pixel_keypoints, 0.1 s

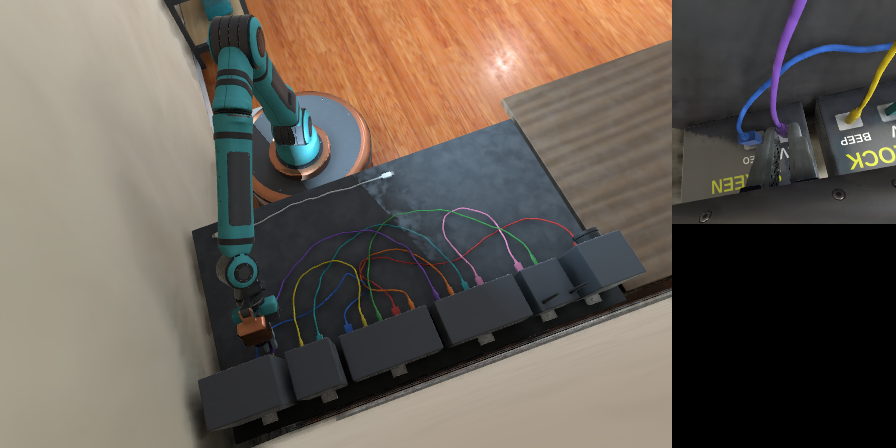R -170 313 1064, 31 91 29, 94 -33 3, 10. Camera 1133, -11 -38 -92

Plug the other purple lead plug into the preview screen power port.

R418622501431683501438679501
